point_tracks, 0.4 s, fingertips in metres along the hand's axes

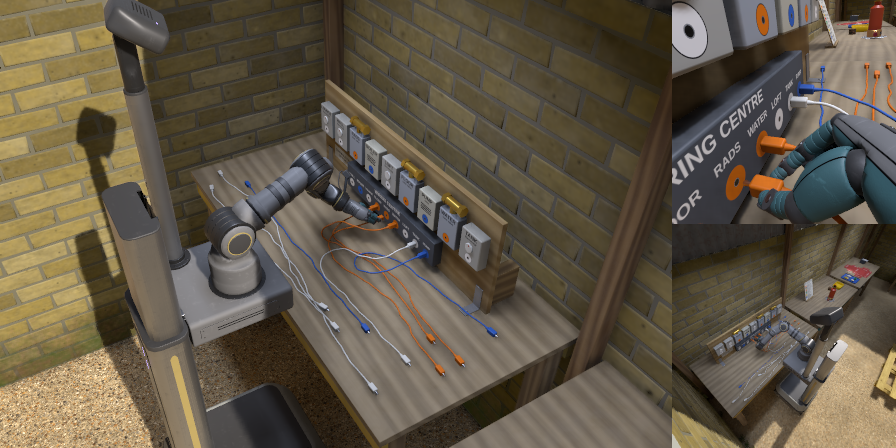R 129 -19 2015, 69 26 68, 47 55 -69, 3, tips 13 28 104, 13 50 105, 6 38 53. Base. Camera 1318, -1 -78 -63
0: (350.4, 206.2, 1.934)
1: (374.1, 215.0, 2.023)
2: (377.9, 218.9, 2.007)
3 thumb: (0.013, 0.028, 0.104)
4 index: (0.013, 0.050, 0.105)
5 middle: (0.006, 0.038, 0.053)
base: (0.000, 0.000, 0.000)

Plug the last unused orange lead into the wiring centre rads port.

0: (351.9, 205.2, 1.935)
1: (375.3, 214.2, 2.025)
2: (378.7, 217.6, 2.011)
3 thumb: (0.014, 0.038, 0.101)
4 index: (0.015, 0.039, 0.101)
5 middle: (0.006, 0.037, 0.053)
